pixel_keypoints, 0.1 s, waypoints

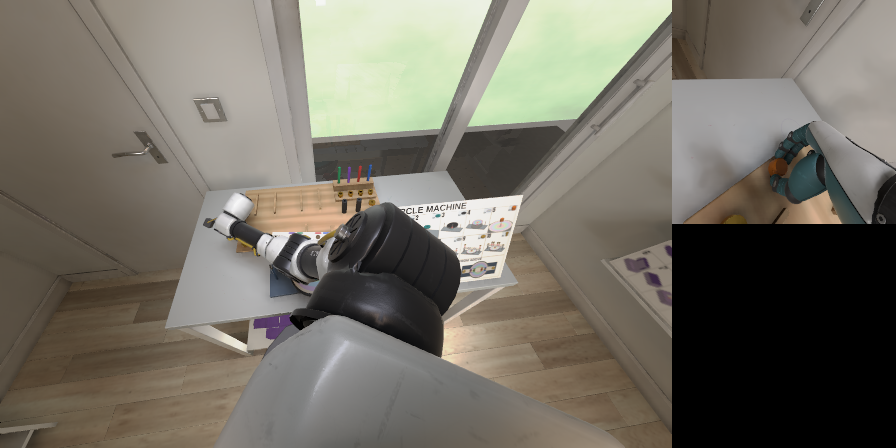R -375 2 899, 0 60 80, -60 -64 48, 21, tips 16 26 124, 24 63 125, 6 62 125, -9 41 66, -21 39 59. Base. Head -67 53. Camera 1549, 0 -60 -80

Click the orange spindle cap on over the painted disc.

R394469490406501496404495487t502517495i499493498m500493497r499500498l500500500 B500500500 E504498
